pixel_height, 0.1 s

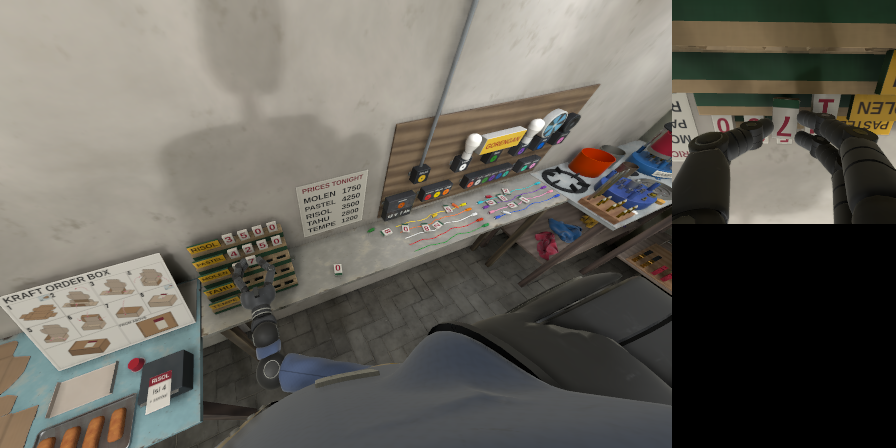R -310 720 436, -37 -5 93, -93 -5 -38, 28, tips 0 -25 175, 15 26 177, -15 26 177. Base. Head -21 49. Camera 885, 0 75 66, 100 0 0

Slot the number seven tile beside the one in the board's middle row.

R252262160500500499485t500512496i500489497m500490498
